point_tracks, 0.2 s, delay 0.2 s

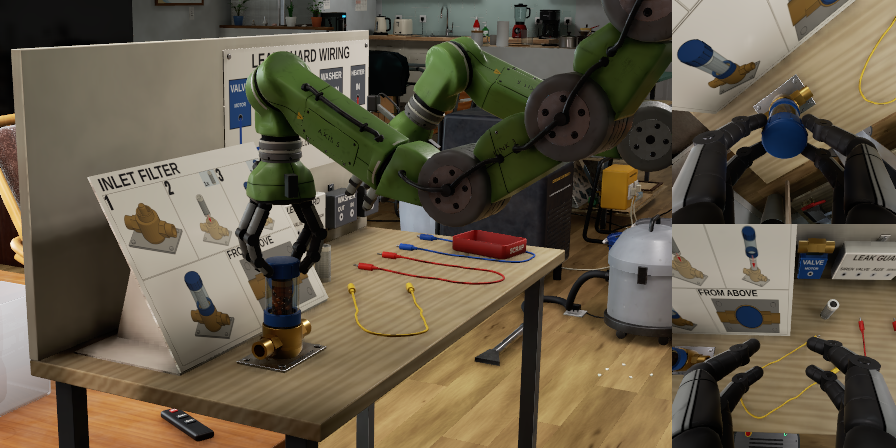R 55 -53 1705, -51 75 42, 43 -20 88, 51, tips 18 -34 146, 18 34 147, -18 34 147, -18 -33 147. L -78 56 1492, 0 98 21, 92 -8 39, 37, tips 19 27 146, 18 -27 146, -18 -27 146, -18 27 146. Base. Camera 511, 0 -98 -21
0: (408.3, 132.8, 1.655)
1: (359.5, 194.5, 1.674)
2: (377.3, 187.2, 1.737)
3: (0.018, -0.034, 0.146)
4: (0.018, 0.034, 0.147)
5: (-0.018, 0.034, 0.147)
6: (-0.018, -0.033, 0.147)
10: (279.7, 179.1, 1.467)
11: (299.0, 260.2, 1.503)
12: (261.3, 264.0, 1.481)
13: (0.019, 0.027, 0.146)
14: (0.018, -0.027, 0.146)
15: (-0.018, -0.027, 0.146)
16: (-0.018, 0.027, 0.146)
base: (0.000, 0.000, 0.000)

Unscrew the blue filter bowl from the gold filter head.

0: (408.4, 132.8, 1.655)
1: (359.6, 194.5, 1.674)
2: (377.4, 187.1, 1.736)
3: (0.018, -0.033, 0.147)
6: (-0.018, -0.034, 0.147)
10: (280.7, 179.4, 1.467)
11: (303.8, 263.8, 1.485)
12: (258.7, 260.9, 1.500)
13: (0.019, 0.031, 0.146)
14: (0.018, -0.031, 0.146)
15: (-0.018, -0.031, 0.146)
16: (-0.018, 0.032, 0.146)
